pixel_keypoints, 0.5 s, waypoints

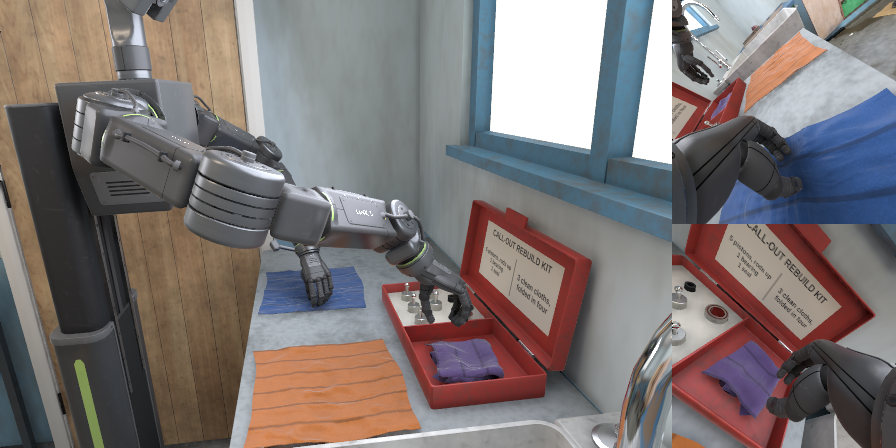R 187 163 782, 4 96 28, 99 -7 8, 26, tips 13 20 104, 18 59 105, 4 59 105, -11 59 102, -23 61 92. L -59 193 1125, 5 96 29, -38 -25 89, 29, tips 11 -16 105, 18 -57 105, 3 -57 105, -11 -53 102, -24 -55 92. Base. Camera 514, -5 -96 -28

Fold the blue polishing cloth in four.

R606541500t500500500i500500500r500500500l500500500 L473561447474624446479636450t502497500i500498500m500499500r500500500l500499500 B500500500
